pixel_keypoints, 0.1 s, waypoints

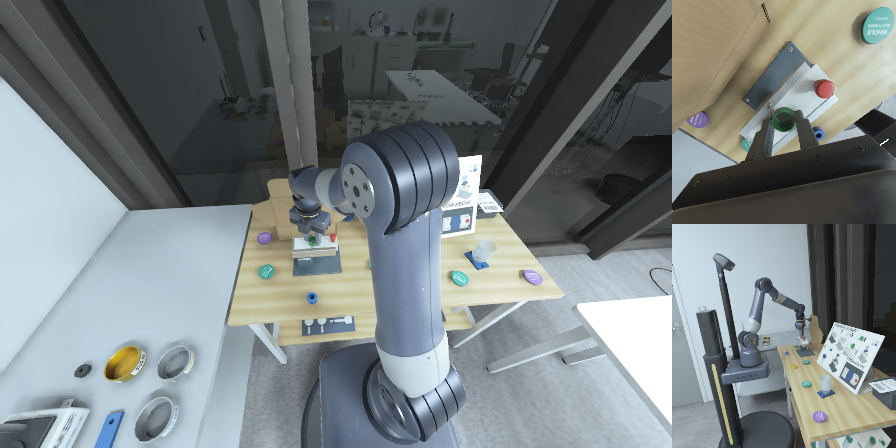R -74 47 708, 0 67 75, 91 32 -28, 32. Base. Camera 1497, 0 -67 -74

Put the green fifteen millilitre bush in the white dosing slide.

R473482506473521498479524510 B501500500
